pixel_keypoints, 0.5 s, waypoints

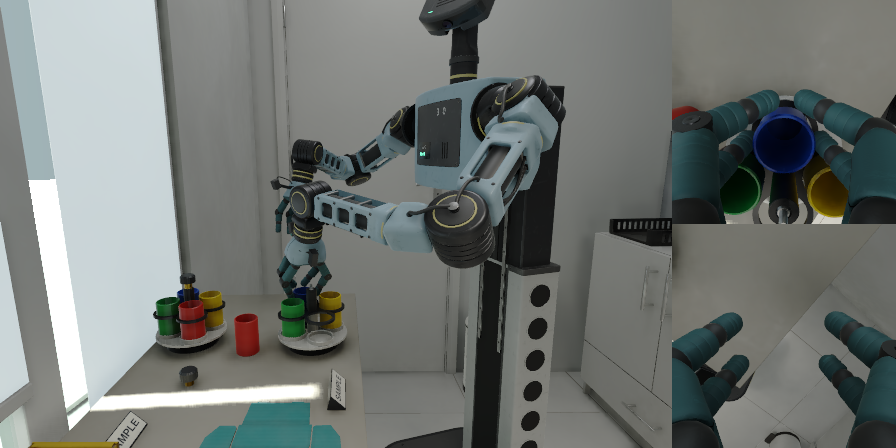R -122 18 1088, -20 98 0, -64 -13 76, 57, tips 19 -37 131, 19 37 131, -19 36 131, -19 -36 131. L -78 143 885, -14 87 47, 89 -10 44, 9, tips 19 14 129, 19 -11 127, -19 -29 131, -19 29 131. Base. Camera 411, -2 -98 -19

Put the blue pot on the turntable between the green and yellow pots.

R464445500462511503448505497t500500500i500500500m500500500r500500500 L470529501472595502457598499t500502501i500496501m500513497r500488497 B500500500
